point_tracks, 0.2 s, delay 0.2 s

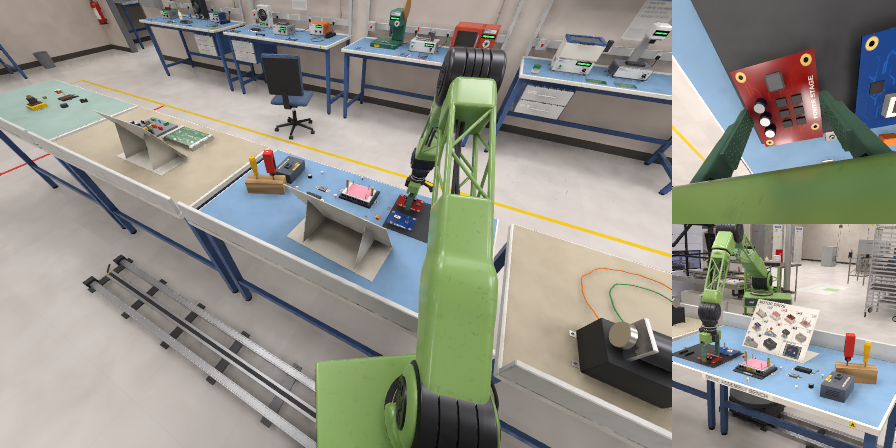R 362 -106 1224, 0 67 74, -46 65 -60, 87. Base. Camera 852, 0 -68 -74
0: (415.3, 181.5, 1.135)
1: (412.5, 194.7, 1.256)
2: (406.3, 208.0, 1.192)
base: (0.000, 0.000, 0.000)

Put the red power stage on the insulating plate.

0: (416.8, 176.3, 1.114)
1: (413.6, 190.8, 1.232)
2: (407.8, 202.9, 1.174)
